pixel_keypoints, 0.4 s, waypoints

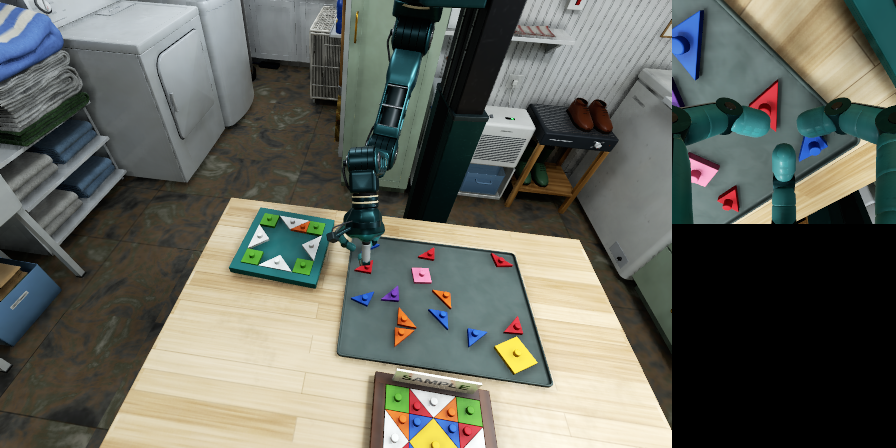R 60 73 849, -4 68 73, -12 -73 67, 23, tips 0 -20 136, 17 10 136, -17 10 137. Base. Camera 732, 4 -69 -73

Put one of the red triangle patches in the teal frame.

R536508516532562518530545512t500500500i500501500m500500500 B500500500
